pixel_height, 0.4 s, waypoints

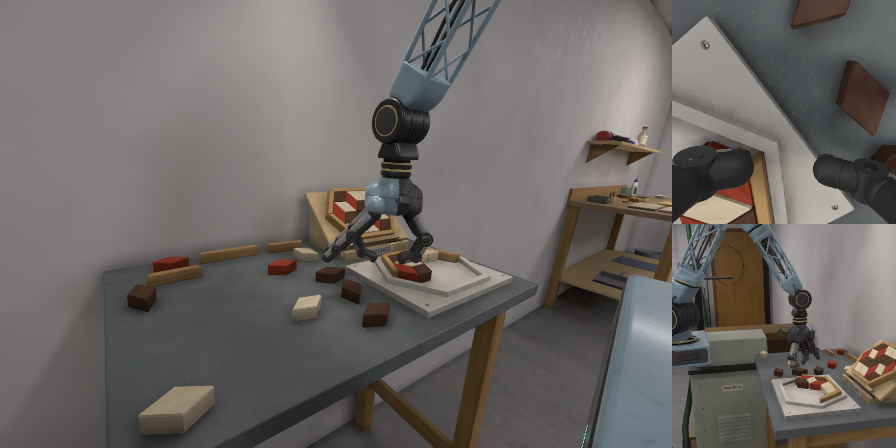R 122 225 610, 1 100 0, -100 1 4, 41, tips 0 -33 158, 30 124 157, 0 31 160, -30 121 160. Base. Camera 295, 2 24 97, 100 -7 0

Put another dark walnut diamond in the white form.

R353270056501512502499t500500500i500501499m500500500r500504496 B500500500
